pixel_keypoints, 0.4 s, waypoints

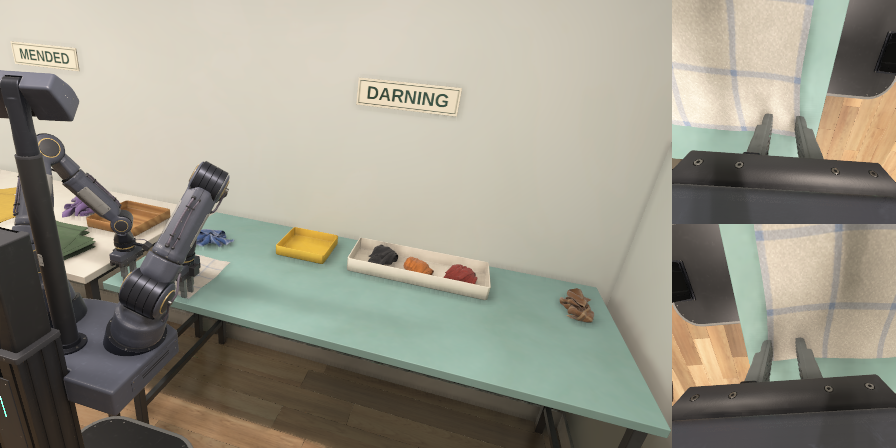R -524 238 1492, -8 91 40, 28 -36 89, 28. L -752 196 1545, -7 91 40, -27 37 -89, 27. Base. Camera 861, 8 -92 -40

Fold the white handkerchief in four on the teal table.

R350554503348603506355595499 L291535502292582505299575499
